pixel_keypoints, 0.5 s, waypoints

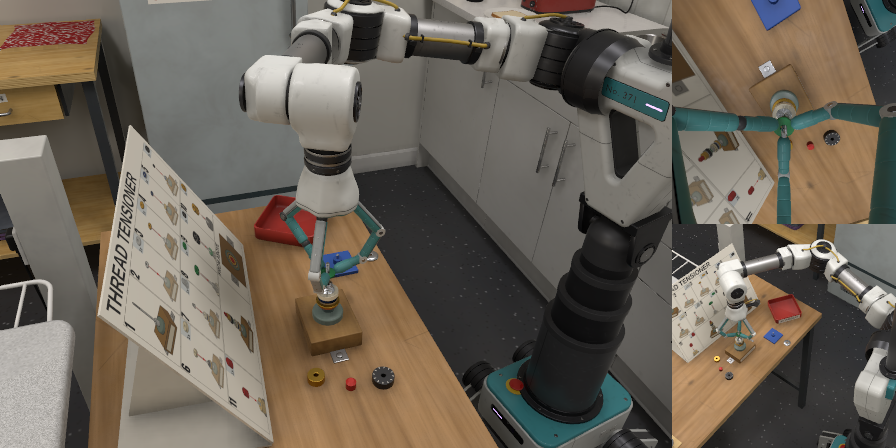R -13 90 816, -1 81 58, 75 39 -54, 17, tips 0 -14 166, 14 8 167, -14 8 167. Camera 640, 1 -81 -58

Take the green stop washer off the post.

R475445495472543491482553500t500506497i490494495m510494495
